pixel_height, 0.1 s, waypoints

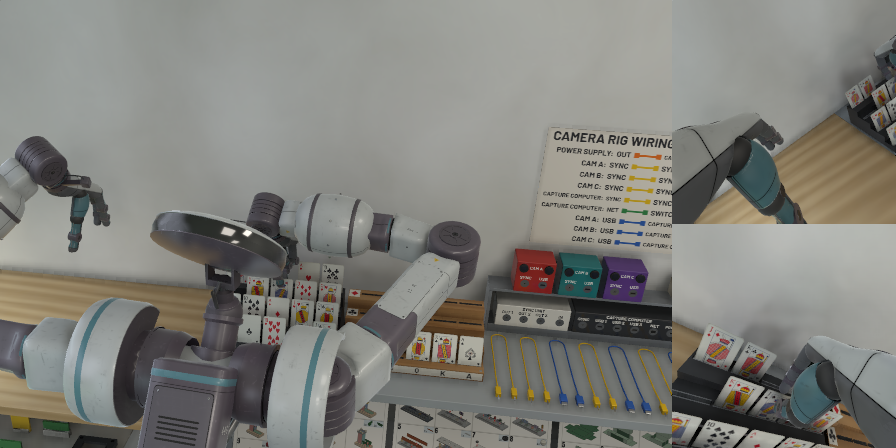R -103 973 1680, 6 100 -6, 35 4 94, 3, tips 21 41 153, 24 75 155, 9 54 93. L -563 812 1586, 0 100 0, -20 0 -98, 119, tips 21 14 152, 30 -130 154, 6 -130 154. Camera 1117, 2 44 90, 100 -4 0

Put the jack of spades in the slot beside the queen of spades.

R282276142500500500499t500500500i500500500m500500500 L088231305
